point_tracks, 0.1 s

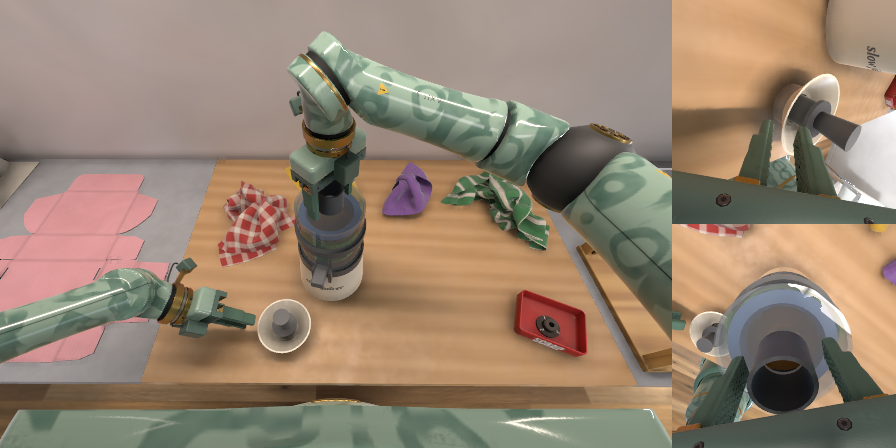R -10 -42 502, 0 58 82, 69 -59 42, 69. L -183 194 590, 70 41 59, 72 -41 -57, 20. Base. Head 0 54. Camera 662, 0 -58 -81
0: (328.2, 141.9, 0.405)
1: (310.2, 213.5, 0.484)
2: (347.1, 184.5, 0.521)
10: (183.9, 305.4, 0.519)
11: (249.4, 317.7, 0.579)
12: (238.4, 322.1, 0.602)
base: (0.000, 0.000, 0.000)
head: (-0.002, 0.950)

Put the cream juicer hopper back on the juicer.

0: (327.8, 127.8, 0.387)
1: (309.6, 205.0, 0.465)
2: (346.9, 174.9, 0.504)
10: (191.8, 306.6, 0.526)
11: (255.7, 318.7, 0.585)
12: (244.7, 323.0, 0.608)
